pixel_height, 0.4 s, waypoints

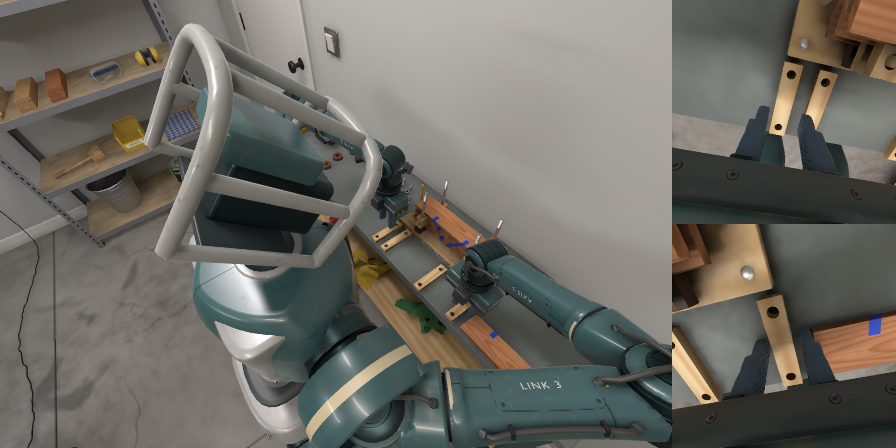R 232 737 331, 0 100 0, 54 0 -84, 34. L 72 686 579, 0 100 0, 54 0 -84, 32. Base. Camera 750, -8 76 64, 99 11 0

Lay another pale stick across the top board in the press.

R463305013500499500466
